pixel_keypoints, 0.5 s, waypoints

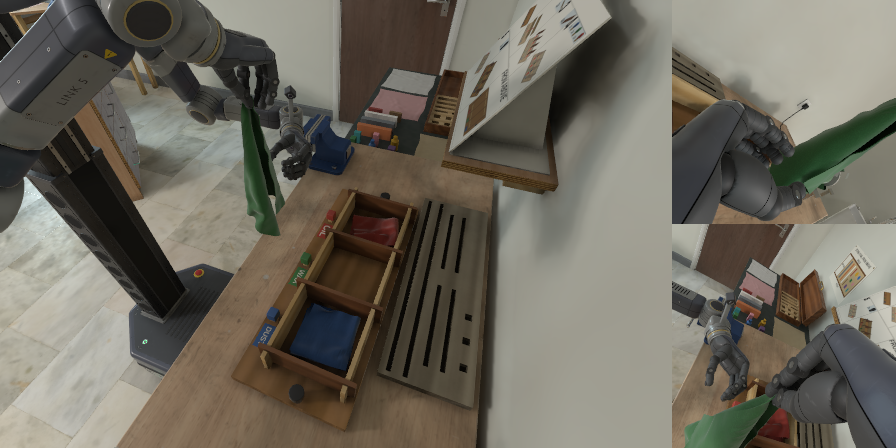R -144 -207 541, 2 49 87, 50 -76 42, 0, tips 12 44 124, 23 46 124, 4 52 127, -12 47 121, -28 49 109. L -133 -146 766, -50 57 -65, -86 -38 33, 27, tips 16 -26 125, 21 -68 126, 4 -68 125, -12 -68 122, -28 -70 110. Base. Camera 720, 1 -68 -74

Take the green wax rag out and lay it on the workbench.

R390200500407318498417305502t505520491i497491496m500491495r500500500l500500500 L450389459410420457424429459t500500500i500501500m500501500r500501500l500501499
